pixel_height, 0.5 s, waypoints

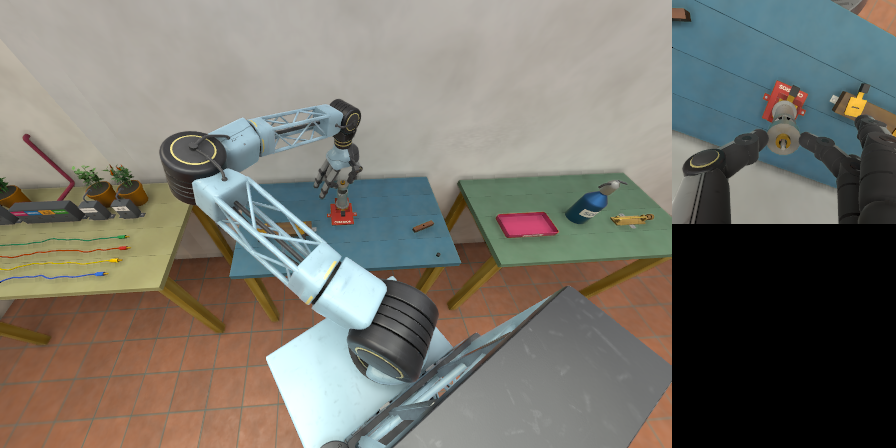R 27 715 750, 1 100 1, -91 2 -41, 39, tips 0 -33 175, 30 100 175, 0 30 178, -30 100 175. Camera 925, 0 80 60, 100 0 0

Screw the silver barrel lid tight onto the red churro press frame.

R342183198499500501485t500524492i500500500m500465486r500500500
